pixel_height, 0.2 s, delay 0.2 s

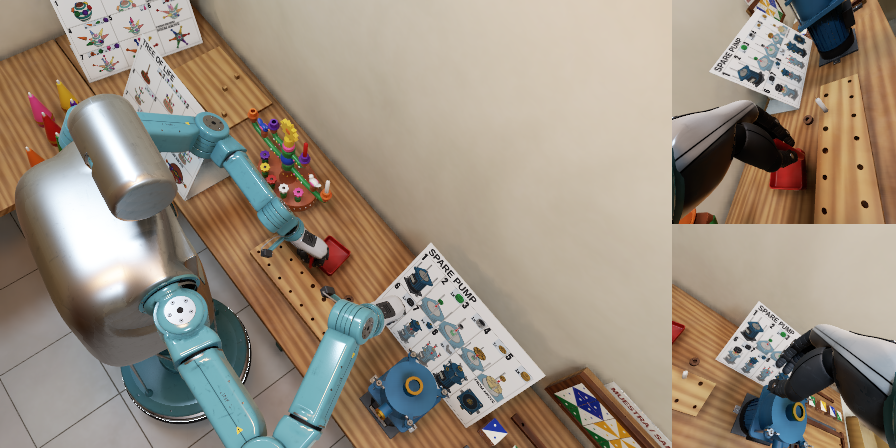R 207 1151 350, 0 100 0, 88 0 47, 20, tips 15 29 124, 21 65 125, 4 64 125. L 67 1390 586, 1 100 0, -98 0 21, 4, tips 15 -36 124, 22 -57 125, 4 -54 125. Base. Camera 1532, 9 89 45, 100 -10 0

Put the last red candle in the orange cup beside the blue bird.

R378320380500500500501t500500501i500500500m500500500 L300226190500495501496t500496499i500503499m500501499
